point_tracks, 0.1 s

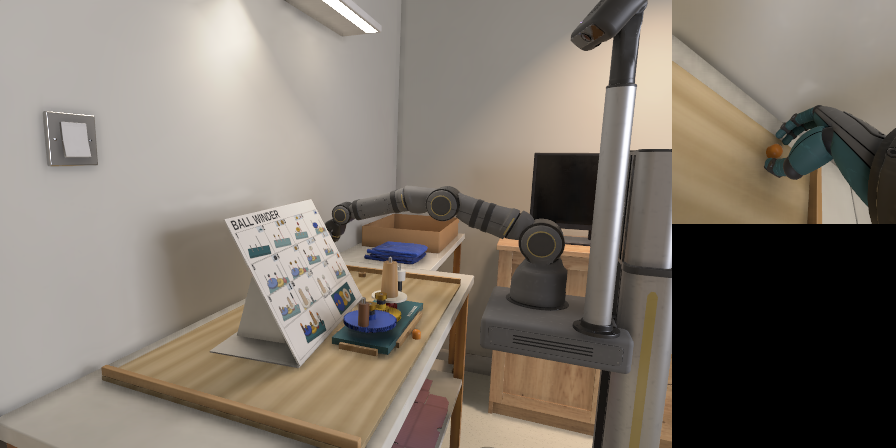R -69 144 1442, -1 99 15, -83 -9 56, 31, tips 13 18 104, 20 61 105, 6 61 105. Base. Camera 391, 1 -99 -15
0: (313.8, 230.8, 1.424)
1: (320.0, 268.0, 1.428)
2: (307.7, 265.7, 1.456)
3: (0.013, 0.018, 0.104)
4: (0.020, 0.061, 0.105)
5: (0.006, 0.061, 0.105)
base: (0.000, 0.000, 0.000)

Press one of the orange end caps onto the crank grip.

0: (313.9, 233.3, 1.426)
1: (320.1, 270.5, 1.430)
2: (307.8, 268.2, 1.458)
4: (0.021, 0.061, 0.105)
5: (0.005, 0.061, 0.106)
